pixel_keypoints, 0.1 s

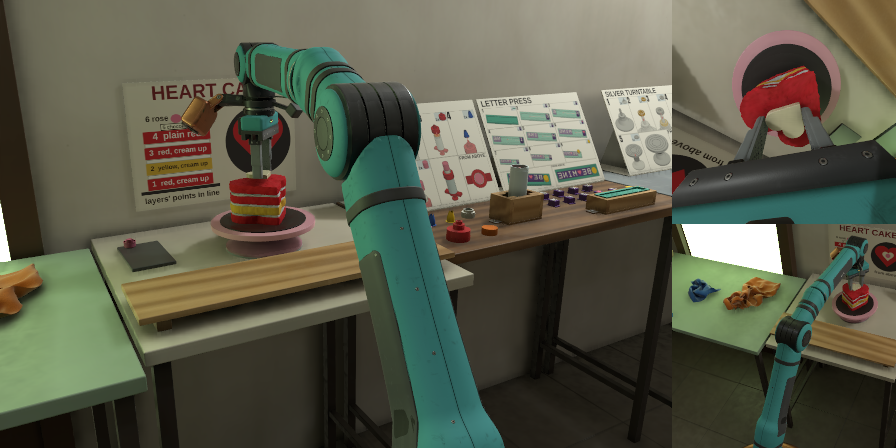R -160 -117 1312, 0 95 30, -21 30 -93, 48. Camera 460, -1 -95 -30

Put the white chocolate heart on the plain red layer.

R423341502431419499422428504
